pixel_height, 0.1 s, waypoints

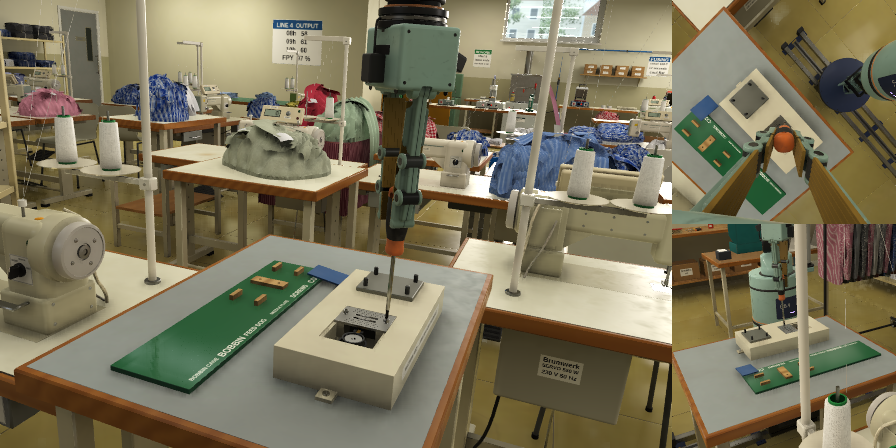R 96 186 744, 0 100 0, 30 0 -95, 32. Base. Camera 417, 2 28 96, 100 -5 0

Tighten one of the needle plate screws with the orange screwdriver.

R395206231500443500468 B500500500
